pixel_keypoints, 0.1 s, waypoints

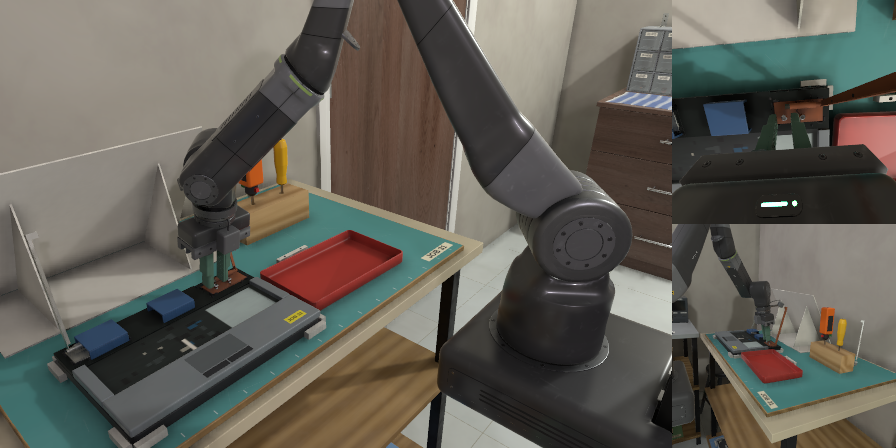R -208 90 883, -12 84 53, 66 -33 67, 19. Base. Camera 1325, -1 -90 -43

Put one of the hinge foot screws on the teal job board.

R379497504 B500500500
